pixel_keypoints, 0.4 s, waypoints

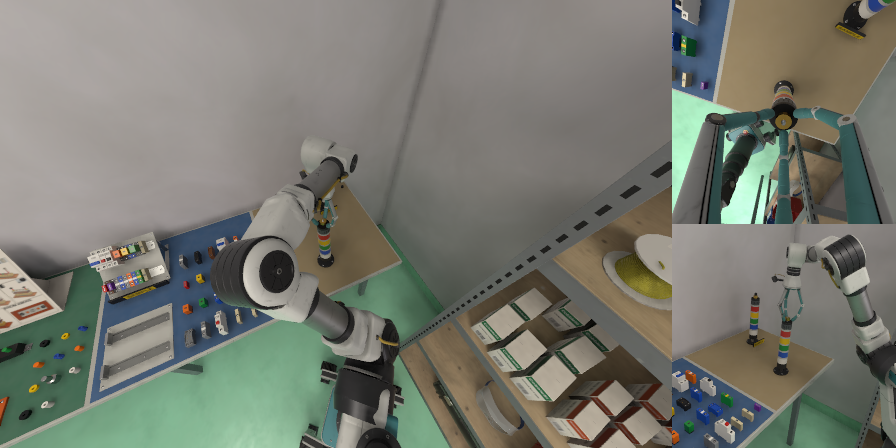R -47 -10 817, 0 60 80, 96 -22 17, 33, tips 0 -23 199, 20 12 200, -20 11 200. Base. Head -74 53. Camera 947, 0 -60 -80

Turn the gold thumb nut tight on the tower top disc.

R485460501480496502492492500t500503500i497498500m503498500 B500500500
